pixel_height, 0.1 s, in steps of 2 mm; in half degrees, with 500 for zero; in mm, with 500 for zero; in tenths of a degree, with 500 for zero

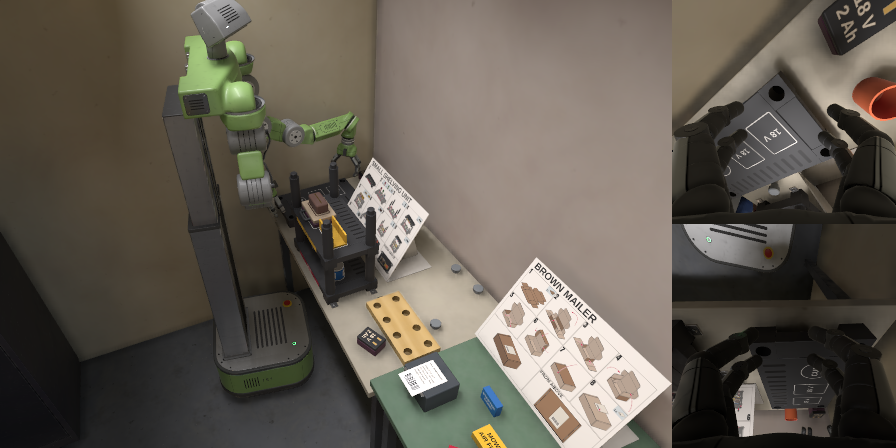R -297 1217 1664, 28 95 13, -41 -1 91, 54, tips 19 -35 146, 18 35 146, -18 36 146, -18 -35 146. L 11 1189 1920, -9 100 -3, 96 8 -27, 93, tips 18 56 147, 18 -53 147, -18 -53 147, -18 51 146. Base. Camera 2022, -2 62 78, 100 3 0

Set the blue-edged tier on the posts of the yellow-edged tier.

R276206405500499500500t500501500i500500500m500500500r500500500 L347169417499531494484t500494500i500512500m500511500r500488500
